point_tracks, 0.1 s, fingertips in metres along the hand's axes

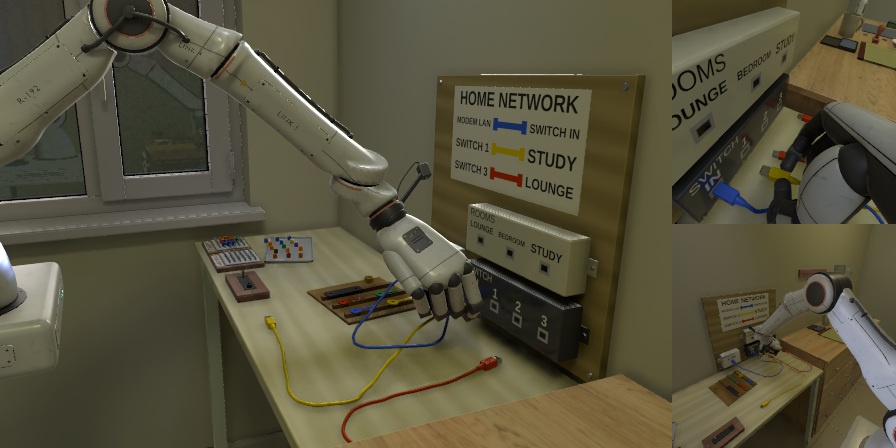R 206 152 956, 34 81 48, 47 29 -83, 1, tips 24 50 154, 26 81 157, 9 64 89, -15 61 79, -31 59 72. Base. Camera 462, 0 -97 -26
0: (438.1, 257.8, 0.898)
1: (452.1, 310.1, 0.965)
2: (460.2, 315.3, 0.947)
3 thumb: (0.024, 0.050, 0.154)
4 index: (0.026, 0.081, 0.157)
5 middle: (0.009, 0.064, 0.089)
6 ring: (-0.015, 0.061, 0.079)
7 little: (-0.031, 0.059, 0.072)
base: (0.000, 0.000, 0.000)

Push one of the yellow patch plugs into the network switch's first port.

0: (444.9, 259.4, 0.902)
1: (462.5, 312.1, 0.963)
2: (469.4, 317.3, 0.946)
3 thumb: (0.027, 0.066, 0.147)
4 index: (0.029, 0.065, 0.148)
5 middle: (0.009, 0.063, 0.090)
6 ring: (-0.015, 0.062, 0.079)
7 little: (-0.030, 0.059, 0.072)
